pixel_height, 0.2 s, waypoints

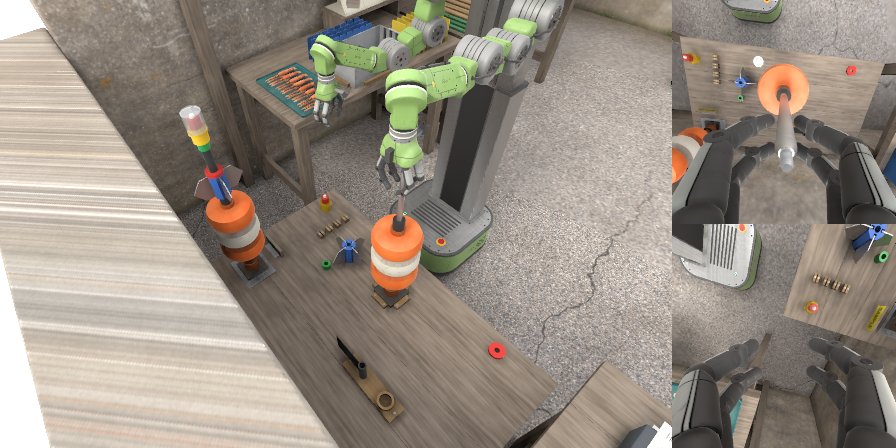R -71 847 1215, -1 100 0, -54 0 -84, 54, tips 18 -35 146, 18 35 147, -18 34 147, -18 -35 146. L 116 675 675, 1 100 0, 69 -1 -73, 21, tips 18 18 146, 18 -18 146, -18 -17 145, -18 17 146. Base. Camera 1235, -4 77 64, 100 6 0

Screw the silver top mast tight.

R329116388500500500501i500500500m500500500r500500500 L401185560500444500500t500500500i500500500m500498501r500500500 B500500500
